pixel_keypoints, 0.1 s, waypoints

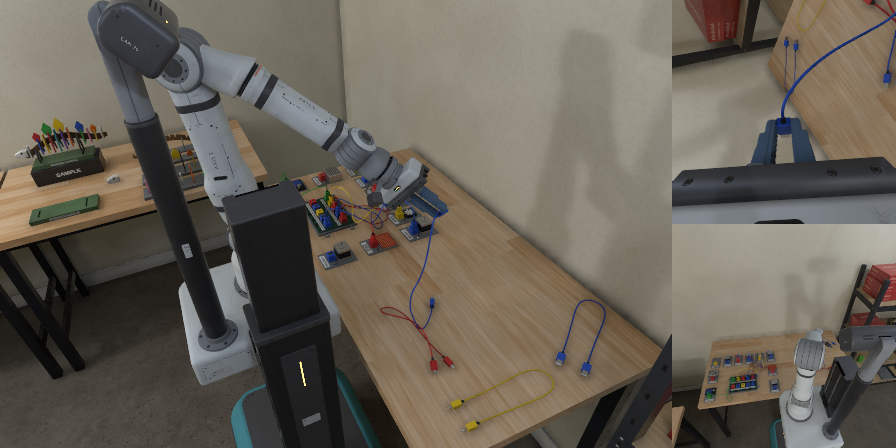R 220 -32 967, 81 55 22, -52 48 70, 16. Base. Camera 910, -7 -80 -60

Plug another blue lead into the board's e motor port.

R556384453609424435603434426 B500500500
